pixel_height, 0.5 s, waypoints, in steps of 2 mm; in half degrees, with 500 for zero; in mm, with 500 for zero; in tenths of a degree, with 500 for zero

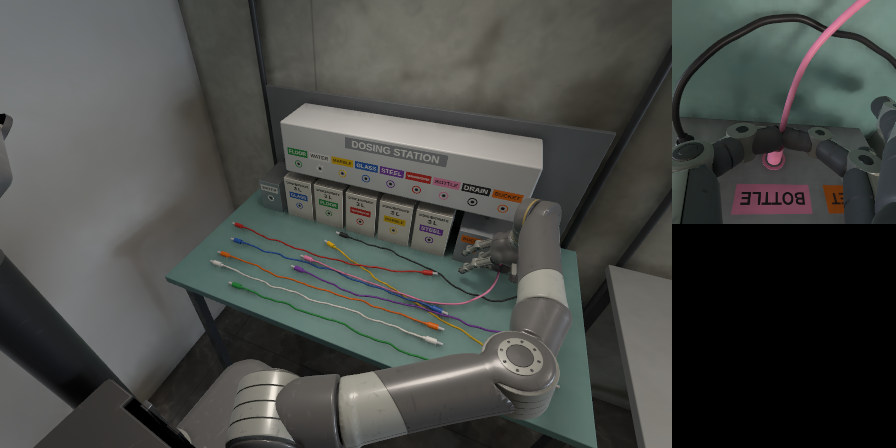R 462 770 691, 5 95 31, -94 -5 33, 0, tips 0 -14 158, 30 95 176, 0 6 161, -30 95 176. Base. Camera 1648, -1 65 76, 100 2 0

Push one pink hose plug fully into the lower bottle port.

R498270439500498500500t500521485i500499500m500468474r500500500 B500500501
